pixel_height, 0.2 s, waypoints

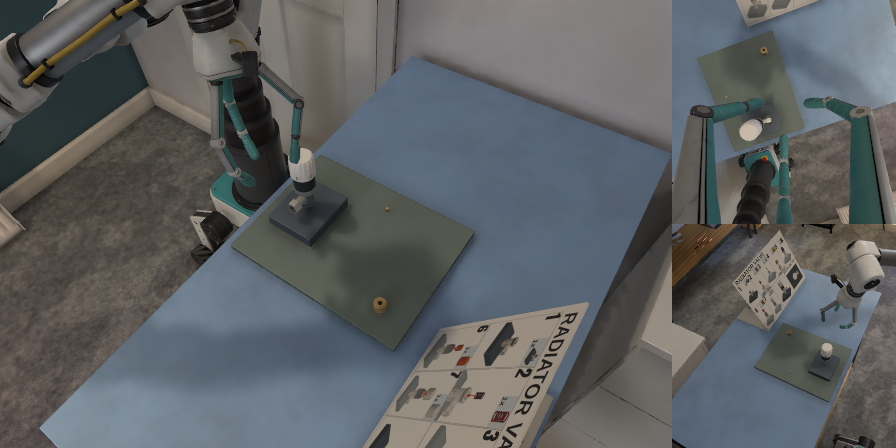R -129 533 506, 17 96 -24, -98 15 -10, 70, tips 0 -41 200, 35 20 199, -36 20 200. Base. Camera 779, -4 81 59, 100 5 0

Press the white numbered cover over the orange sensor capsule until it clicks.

done
